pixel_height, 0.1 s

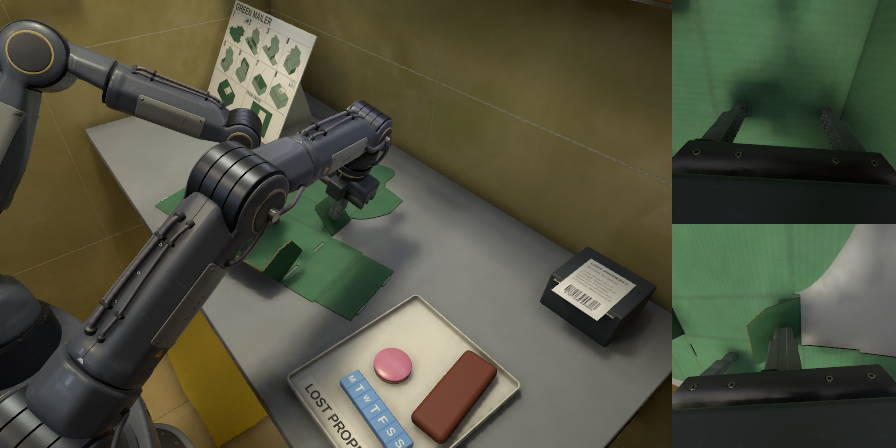R -7 580 724, -24 96 18, 77 29 -57, 0. L -168 608 701, 0 100 0, -60 0 -80, 90. Base. Camera 623, -1 65 76, 100 1 0

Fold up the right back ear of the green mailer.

R345202075493500491540 L257235000500500500501 B500500500
